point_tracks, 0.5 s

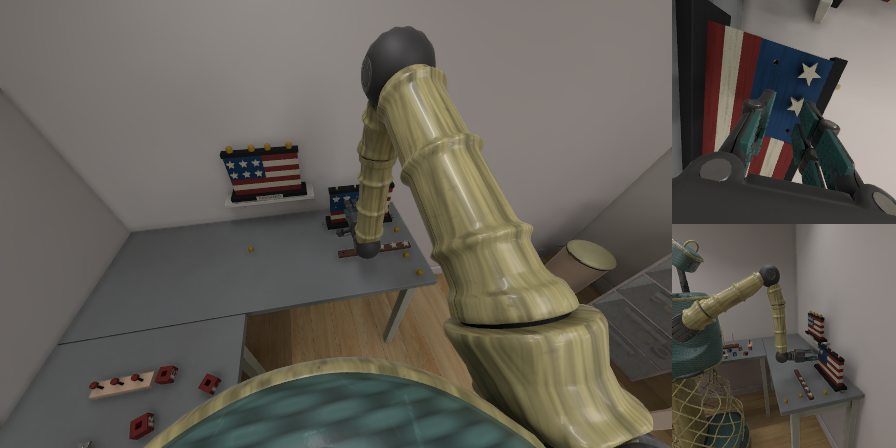R 60 -66 910, -18 -59 79, -2 -80 -61, 31. Base. Head -12 44. Camera 727, 0 -72 -69
0: (357.4, 224.3, 0.816)
1: (349.6, 211.9, 0.925)
2: (349.9, 201.3, 0.894)
base: (0.000, 0.000, 0.000)
head: (-0.203, 0.764)

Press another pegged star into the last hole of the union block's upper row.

0: (363.3, 223.8, 0.789)
1: (355.3, 222.3, 0.911)
2: (354.5, 209.9, 0.897)
